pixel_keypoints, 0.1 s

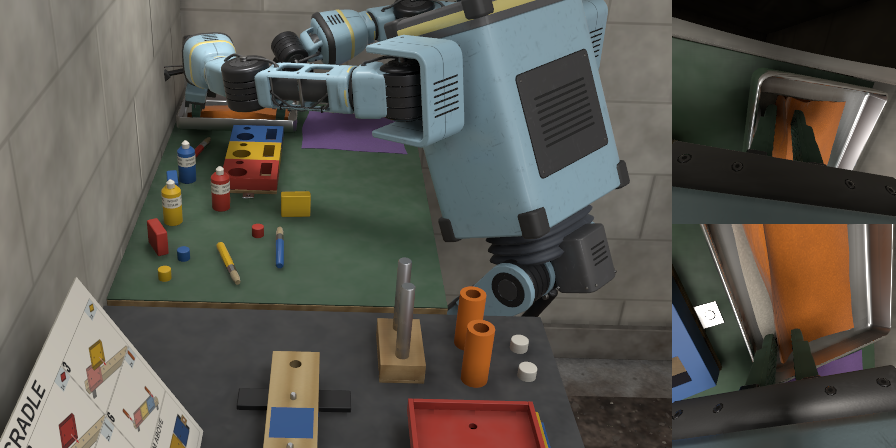R -139 -267 2168, -16 62 77, 3 -78 63, 18. L -345 -272 2164, -16 62 77, 3 -78 63, 18. Base. Camera 898, 3 -86 -50

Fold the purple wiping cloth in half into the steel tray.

R449285500 L363281500 B500500500
